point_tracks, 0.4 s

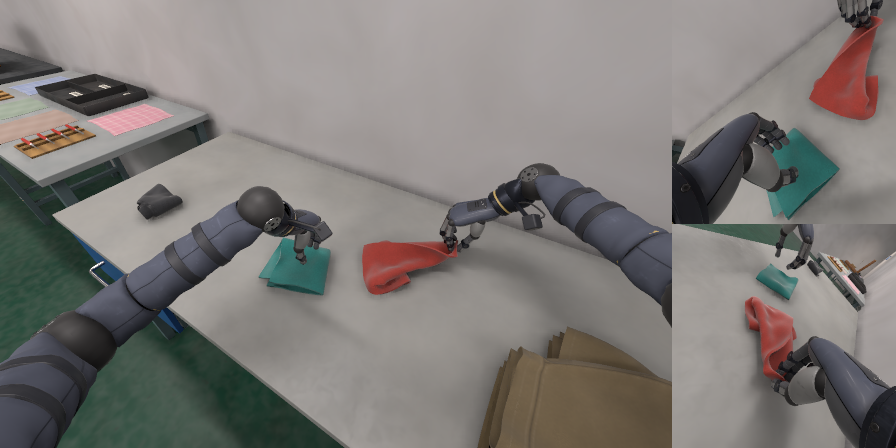R 294 53 717, 0 75 67, -96 -18 20, 1, tips 20 39 124, 22 56 126, 4 54 125, -12 49 122, -28 51 109. L -62 62 662, 0 74 67, -42 61 -67, 35, tips 15 -22 124, 21 -72 125, 4 -72 125, -13 -73 122, -28 -75 109. Base. Head 0 42. Camera 1387, 0 -74 -67
0: (469.8, 206.2, 0.637)
1: (459.1, 245.3, 0.715)
2: (450.1, 243.6, 0.719)
3: (0.020, 0.039, 0.124)
4: (0.022, 0.056, 0.126)
5: (0.004, 0.054, 0.125)
6: (-0.012, 0.049, 0.122)
7: (-0.028, 0.051, 0.109)
10: (303.9, 209.2, 0.581)
11: (301.8, 258.7, 0.643)
12: (313.5, 242.2, 0.680)
13: (0.015, -0.022, 0.124)
14: (0.021, -0.072, 0.125)
15: (0.004, -0.072, 0.125)
16: (-0.013, -0.073, 0.122)
17: (-0.028, -0.075, 0.109)
base: (0.000, 0.000, 0.000)
head: (-0.001, 0.731)

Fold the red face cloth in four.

0: (478.8, 213.9, 0.651)
1: (467.2, 251.3, 0.729)
2: (458.8, 249.8, 0.733)
3: (0.016, 0.052, 0.119)
4: (0.021, 0.047, 0.123)
5: (0.004, 0.050, 0.123)
10: (318.9, 208.1, 0.587)
11: (316.1, 257.5, 0.648)
12: (325.3, 240.7, 0.687)
13: (0.015, -0.022, 0.125)
